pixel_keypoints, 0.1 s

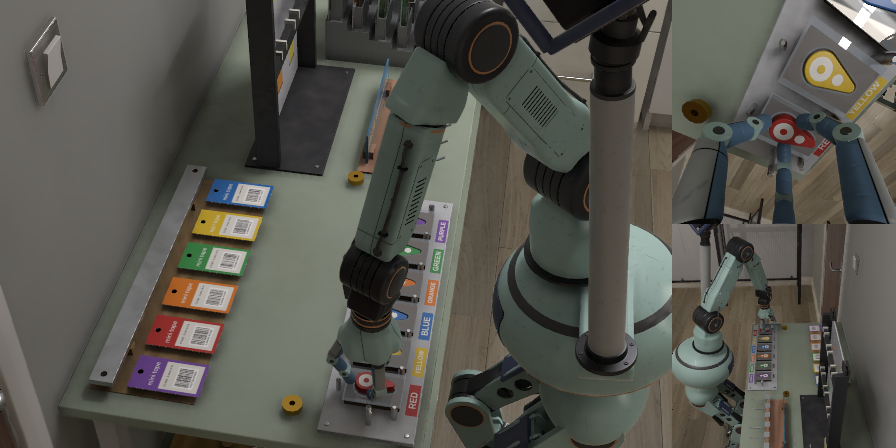R 48 241 1610, -2 70 71, 98 15 -13, 33, tips 0 -25 146, 21 12 147, -21 12 147. Base. Camera 2121, 0 -73 -68

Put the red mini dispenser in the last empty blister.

R533657500518727500541733501t500502500i498500500m501500499 B500500500
